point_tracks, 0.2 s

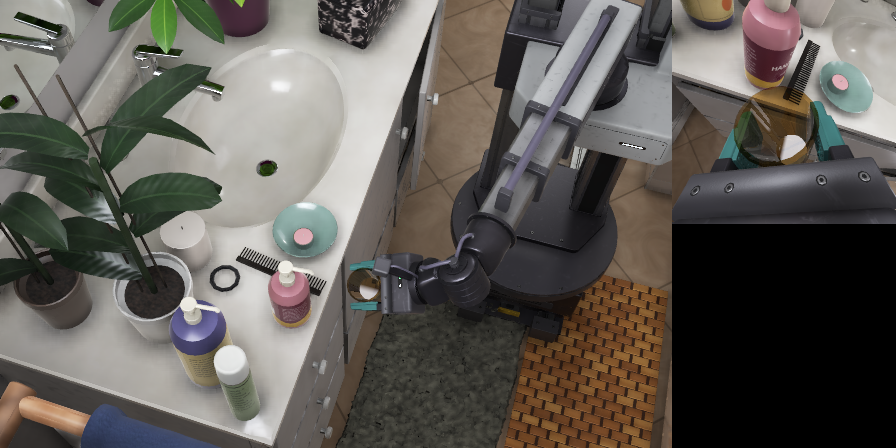R 43 104 1329, -84 10 53, -2 -99 16, 53. Base. Camera 1257, -2 -54 -84
0: (426.0, 281.4, 1.265)
1: (361.5, 308.0, 1.323)
2: (360.5, 264.0, 1.335)
base: (0.000, 0.000, 0.000)

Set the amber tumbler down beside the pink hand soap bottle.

0: (421.5, 298.2, 1.246)
1: (352.8, 325.2, 1.291)
2: (353.3, 284.1, 1.311)
